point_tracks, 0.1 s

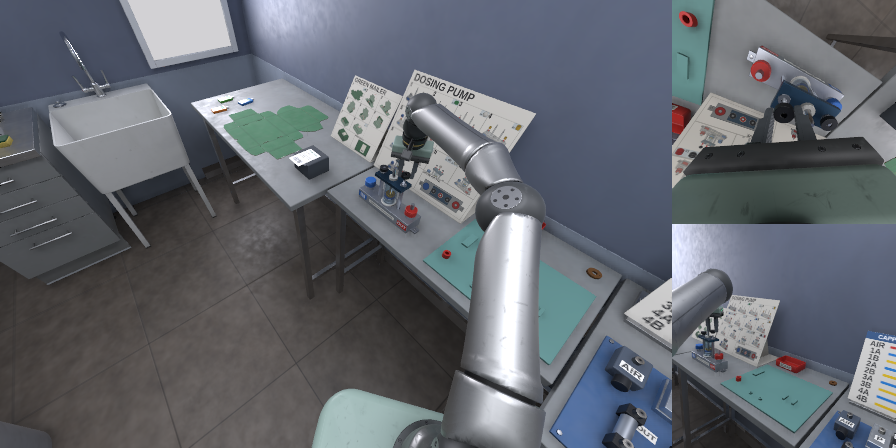R 226 -163 873, 5 57 82, -94 -24 22, 28. Base. Camera 730, 0 -67 -74
0: (412.1, 142.3, 0.775)
1: (412.7, 174.1, 0.868)
2: (397.7, 171.1, 0.879)
base: (0.000, 0.000, 0.000)

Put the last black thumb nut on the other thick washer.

0: (412.1, 142.7, 0.776)
1: (412.0, 174.3, 0.869)
2: (398.3, 171.5, 0.879)
